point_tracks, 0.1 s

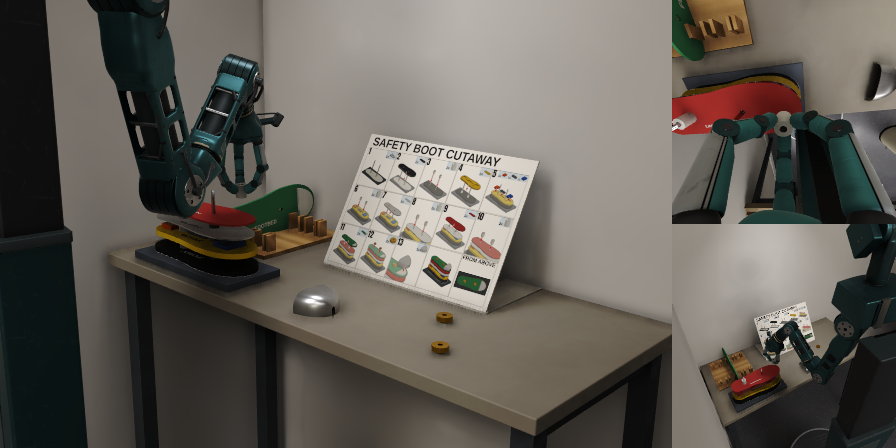R -188 -77 1764, -1 94 34, 14 34 -93, 16, tips 0 -17 152, 15 8 152, -12 7 152. Base. Camera 662, 0 -96 -27
0: (237.7, 124.8, 1.723)
1: (239.2, 181.5, 1.781)
2: (239.9, 187.0, 1.748)
3: (0.000, -0.017, 0.152)
4: (0.015, 0.008, 0.152)
5: (-0.012, 0.007, 0.152)
base: (0.000, 0.000, 0.000)

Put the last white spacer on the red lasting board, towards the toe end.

0: (221.1, 107.7, 1.754)
1: (221.5, 165.7, 1.801)
2: (223.5, 168.3, 1.782)
3: (0.000, -0.007, 0.147)
4: (0.004, 0.000, 0.146)
5: (-0.001, -0.001, 0.145)
